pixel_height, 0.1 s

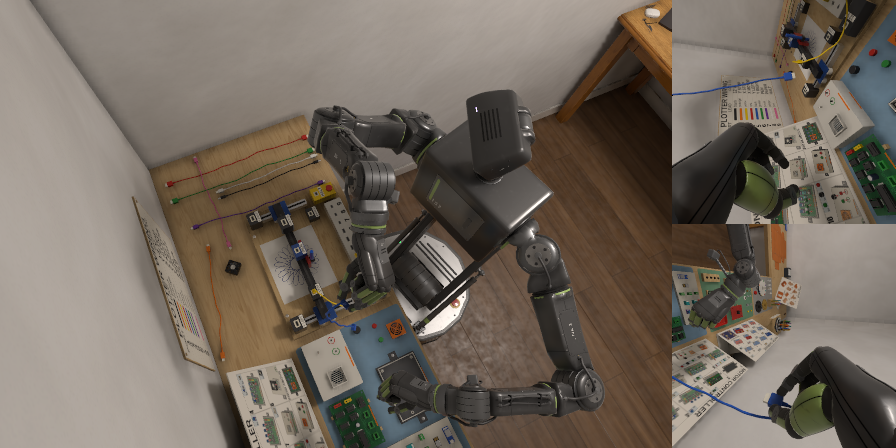R 50 823 191, -56 66 -50, 67 0 -74, 5, tips 16 32 124, 16 58 126, 7 45 63, -10 43 56, -22 41 51. L 158 1178 31, -52 74 -42, 63 0 -78, 12, tips 15 -28 124, 15 -66 126, 7 -43 74, -10 -40 66, -21 -39 60. Base. Camera 1424, 3 92 38, 100 -3 0

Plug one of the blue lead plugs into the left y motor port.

R358318602498487501495t501514496i502485495m500500500r500500500l500500500 L386401245500500500499t500500500i500500500m500499499l500500499
